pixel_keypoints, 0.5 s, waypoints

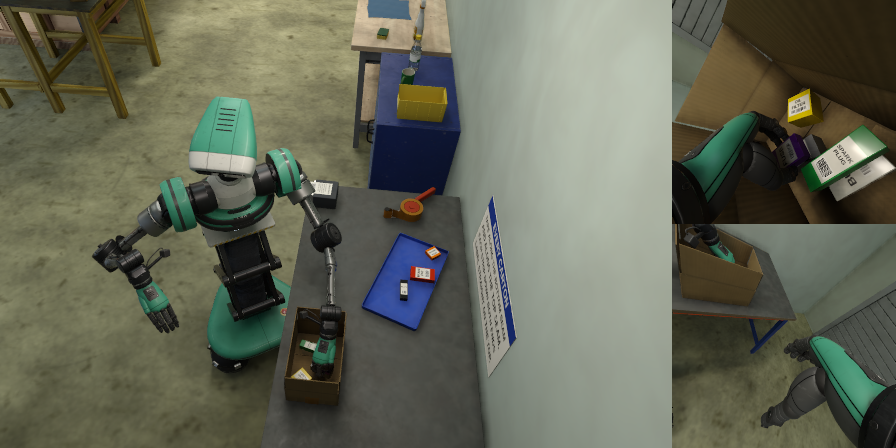R -557 294 1539, -3 65 76, 65 59 -47, 96, tips 15 -10 123, 21 104 124, 4 104 126, -12 105 122, -28 103 103. L -45 511 1690, 14 69 71, 37 -70 61, 35, tips 15 -21 124, 24 -72 125, 6 -71 125, -10 -43 56, -22 -42 51. Base. Camera 2457, 3 -65 -76

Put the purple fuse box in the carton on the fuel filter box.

R321603500323615499338648502t500500500i500501500r500500500l500500500 L481686501489703499485718504t501486497i499505499m500508498r500500500l500500500 B500500500
